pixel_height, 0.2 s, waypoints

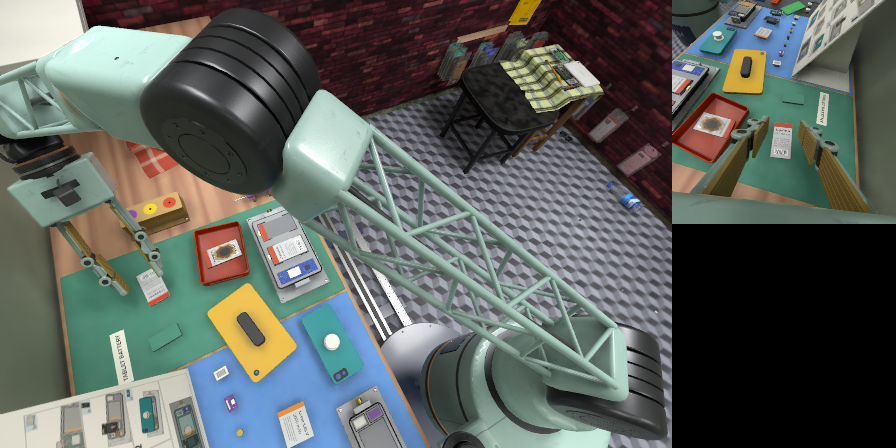R -358 665 209, 35 79 -50, -82 0 -57, 60. Camera 750, 7 89 45, 100 -8 0

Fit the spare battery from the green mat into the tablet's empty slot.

R139276066500498500500
